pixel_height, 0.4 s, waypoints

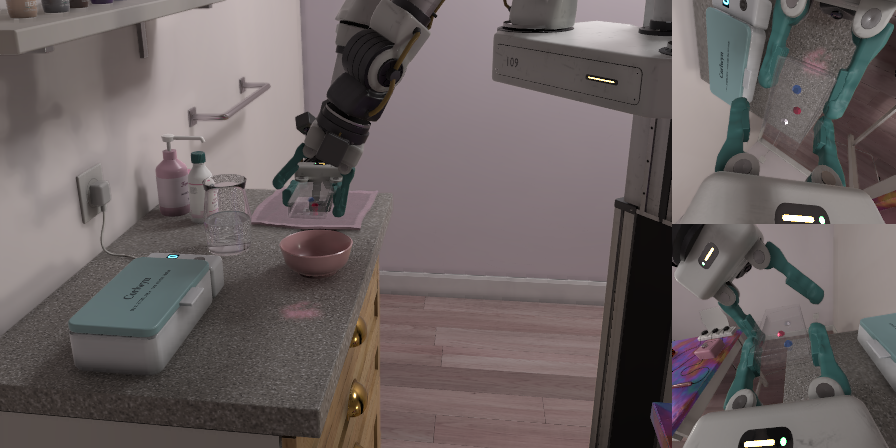R -39 333 992, -9 0 -100, -100 -2 9, 53. L -42 317 958, -45 89 4, 89 45 -8, 72. Camera 510, -1 35 94, 100 3 0

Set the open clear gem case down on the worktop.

R313196177500500498490 L305160240510491537500
